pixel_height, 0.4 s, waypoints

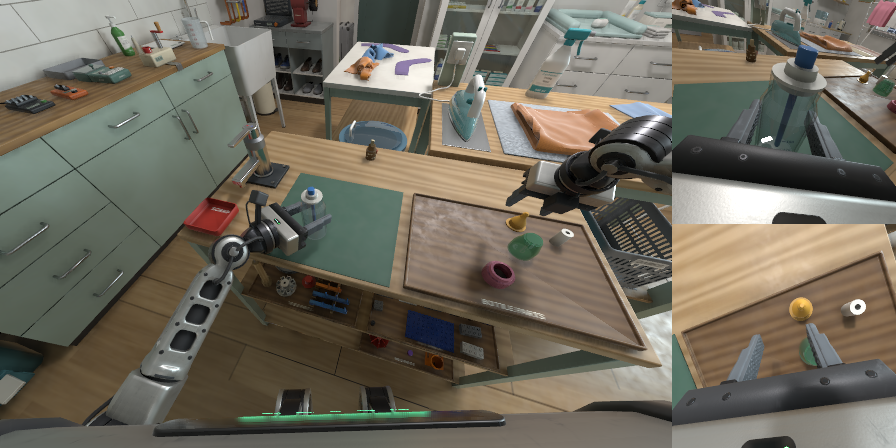R 418 353 337, 17 91 38, 91 1 -41, 56. L -45 392 354, 72 21 66, 68 0 -74, 57. Base. Camera 461, 0 78 63, 100 0 0

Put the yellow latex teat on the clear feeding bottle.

R534210080500510499500 L316211068500500501490 B500500500
